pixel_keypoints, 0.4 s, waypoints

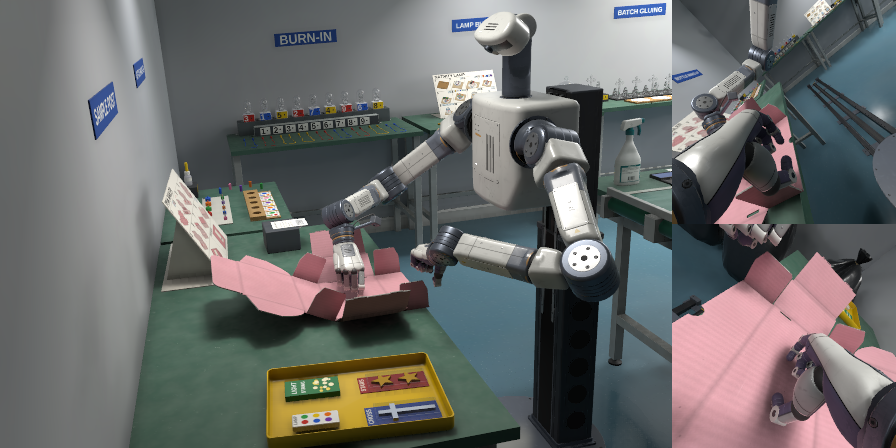R 55 187 1792, 6 95 30, 21 28 -94, 36, tips 14 12 111, 15 82 113, 6 43 74, -10 41 66, -22 39 59. L 244 138 1703, -1 79 61, 21 60 -77, 10, tips 18 -29 106, 18 -64 107, 6 -43 74, -10 -40 66, -21 -39 60. Base. Camera 1544, -7 -95 -31

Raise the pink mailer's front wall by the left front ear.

R517544501517598504523613500t501500501i499505502m500500500r500500499l500501500 L590533501588594499584583499t501500501i500500500m500500500r500500500l500500500 B500499500
